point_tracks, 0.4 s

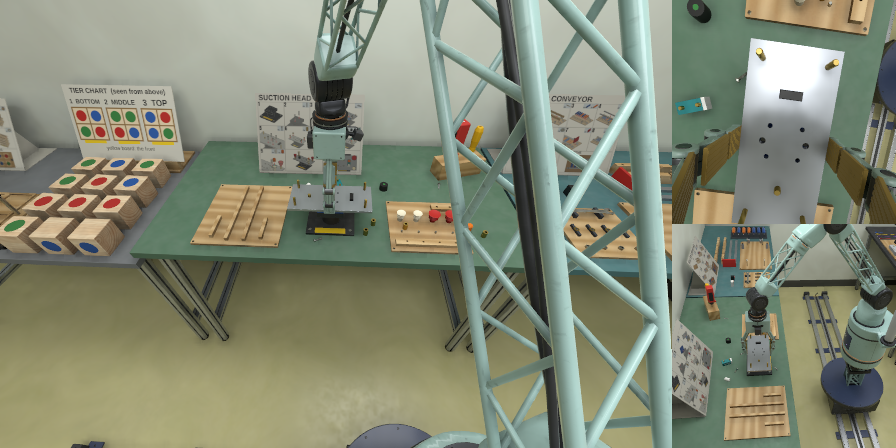R -17 -93 875, -1 69 72, -5 72 -69, 119. Camera 673, 0 -69 -72
0: (329.6, 161.0, 0.789)
1: (331.0, 180.0, 0.923)
2: (328.3, 208.6, 0.827)

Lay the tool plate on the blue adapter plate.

0: (329.5, 163.2, 0.793)
1: (330.9, 182.8, 0.924)
2: (328.4, 209.1, 0.835)
